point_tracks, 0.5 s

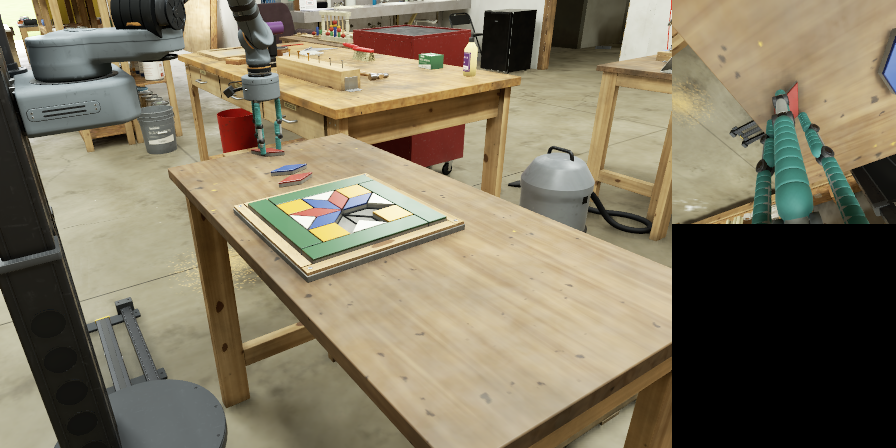R -197 -223 1482, 4 90 43, 70 28 -65, 48. Base. Camera 451, -4 -90 -43
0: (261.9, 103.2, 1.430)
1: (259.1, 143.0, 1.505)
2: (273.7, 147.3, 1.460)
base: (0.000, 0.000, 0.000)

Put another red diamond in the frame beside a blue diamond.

0: (261.5, 97.7, 1.421)
1: (259.3, 138.2, 1.494)
2: (272.9, 142.0, 1.453)
